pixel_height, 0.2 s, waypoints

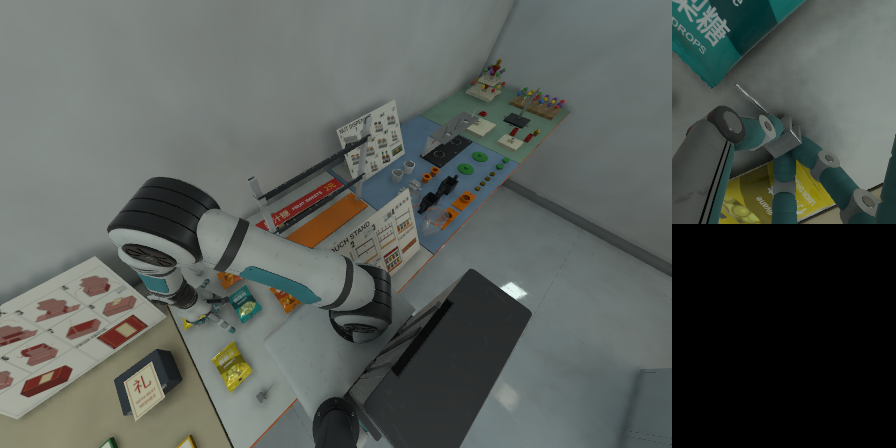R -445 837 201, 0 100 0, -77 0 -64, 12, tips 0 -15 146, 110 -36 131, 8 11 146, -8 11 146, -112 -36 130. Base. Camera 863, 0 82 57, 100 0 0

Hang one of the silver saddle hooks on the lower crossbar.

R210311026500500500488t500516490i494502505m492489492r507489492l508502507 B500500500
